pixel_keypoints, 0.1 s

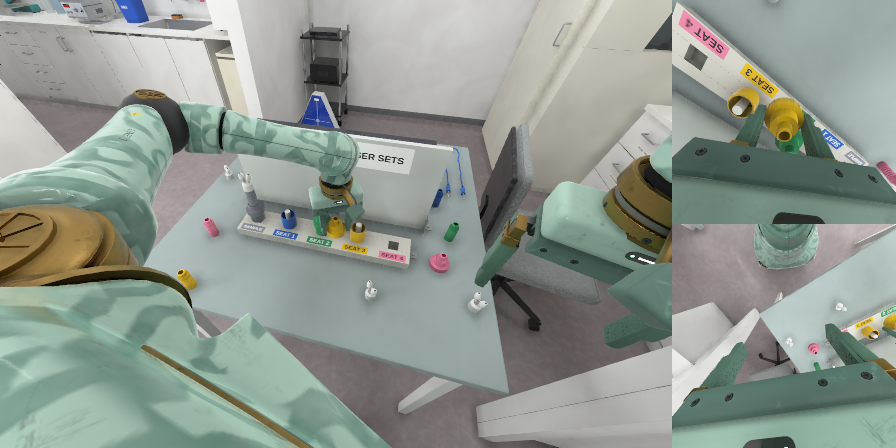R 217 79 259, 0 67 75, -85 -40 35, 110. L -1 8 628, 0 67 74, -97 17 -16, 49. Base. Head 39 48. Camera 577, 0 -67 -74

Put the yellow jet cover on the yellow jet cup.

R818497500787666500642570500 L517435507503497503525487509
